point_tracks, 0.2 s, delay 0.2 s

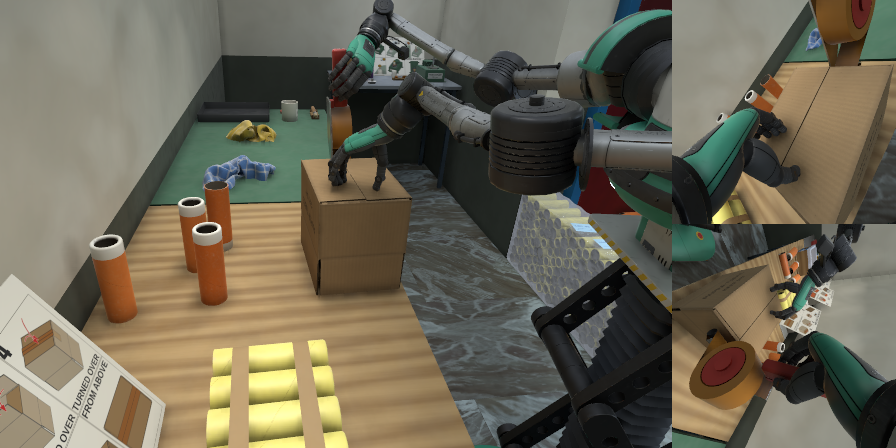R 10 -317 1084, -67 67 31, 15 54 -83, 16, tips 15 33 124, 22 64 125, 4 63 125, -13 59 122, -28 59 108. L 52 -89 940, -4 88 47, 92 22 -33, 60, tips 16 -13 125, 20 -88 126, 4 -90 125, -13 -94 122, -28 -95 107. Base. Camera 599, 4 -88 -47
0: (373.9, 52.1, 1.046)
1: (337.8, 89.3, 1.099)
2: (340.2, 93.7, 1.069)
3: (0.015, 0.033, 0.124)
4: (0.022, 0.064, 0.125)
5: (0.004, 0.063, 0.125)
6: (-0.013, 0.059, 0.122)
7: (-0.028, 0.059, 0.108)
10: (364.2, 123.8, 0.884)
11: (378.2, 184.2, 0.927)
12: (342.2, 176.8, 0.954)
13: (0.016, -0.013, 0.125)
14: (0.020, -0.088, 0.126)
15: (0.004, -0.090, 0.125)
16: (-0.013, -0.094, 0.122)
17: (-0.028, -0.095, 0.107)
base: (0.000, 0.000, 0.000)

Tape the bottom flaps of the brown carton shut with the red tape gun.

0: (374.1, 54.5, 1.051)
1: (337.9, 92.7, 1.084)
2: (339.4, 94.0, 1.065)
3: (0.016, 0.071, 0.104)
4: (0.020, 0.038, 0.114)
5: (0.004, 0.052, 0.121)
6: (-0.012, 0.056, 0.121)
10: (363.8, 126.6, 0.886)
11: (381.0, 187.4, 0.926)
12: (339.1, 178.7, 0.958)
13: (0.015, -0.003, 0.125)
14: (0.020, -0.092, 0.125)
15: (0.004, -0.092, 0.125)
